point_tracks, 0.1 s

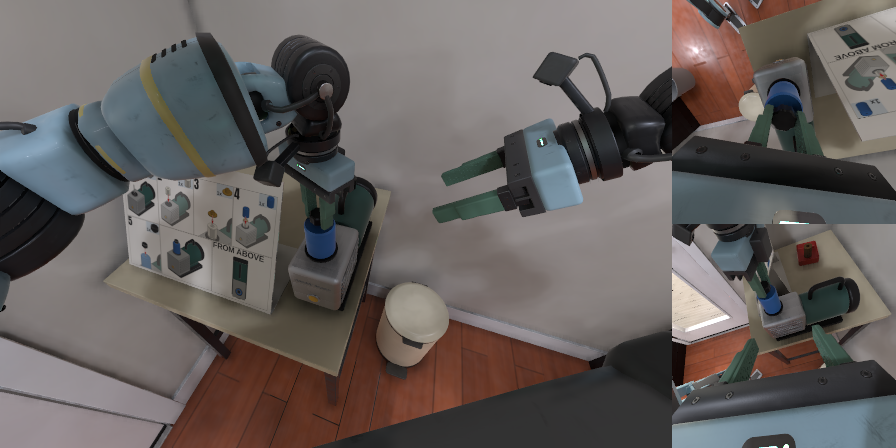R 154 -41 334, -69 24 68, 41 -65 64, 76. L -29 -15 417, 0 69 72, -68 -53 50, 30. Base. Head -12 46. Camera 1303, 0 -69 -72
0: (564.6, 154.9, 0.252)
1: (443.4, 214.8, 0.303)
2: (451.5, 174.5, 0.365)
10: (313.4, 150.6, 0.330)
11: (308.5, 207.1, 0.430)
12: (327.6, 222.1, 0.404)
base: (0.000, 0.000, 0.000)
head: (-0.209, 0.803)

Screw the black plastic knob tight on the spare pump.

10: (313.6, 150.6, 0.330)
11: (306.3, 205.3, 0.433)
12: (330.4, 224.2, 0.401)
head: (-0.210, 0.801)
